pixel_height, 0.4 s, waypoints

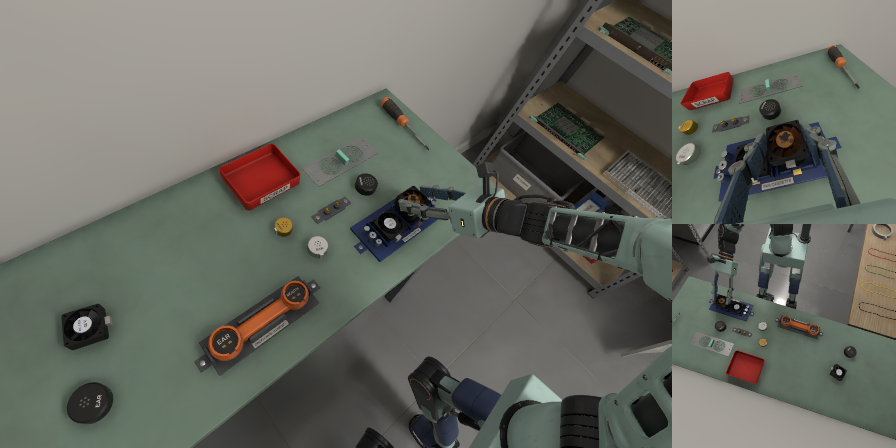R 288 646 485, -48 65 59, 77 0 64, 59. Base. Camera 722, 13 84 52, 99 -15 0

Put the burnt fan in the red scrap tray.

R386183106500499500490 B500501500
